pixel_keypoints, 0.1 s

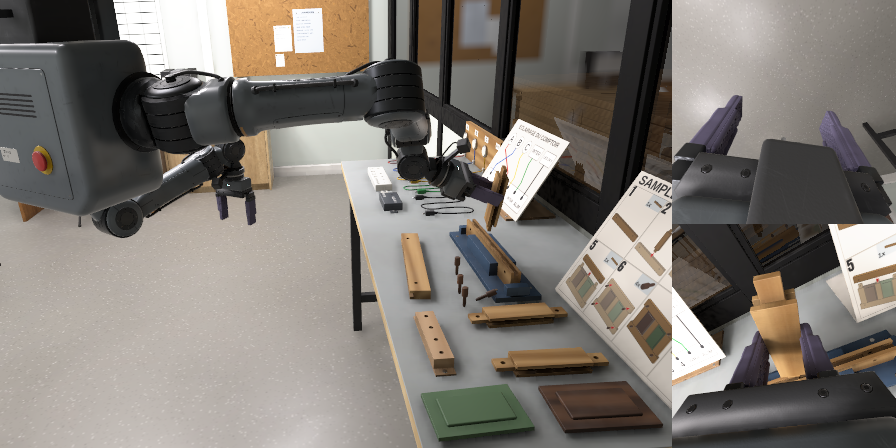R 362 -70 1197, 92 33 19, -4 58 -81, 37. L -292 -20 1548, 4 93 37, 87 16 -47, 94. Base. Camera 578, -4 -93 -37

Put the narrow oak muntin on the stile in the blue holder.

R607435515650451512657463514 L397431500417493500387484500 B500500500
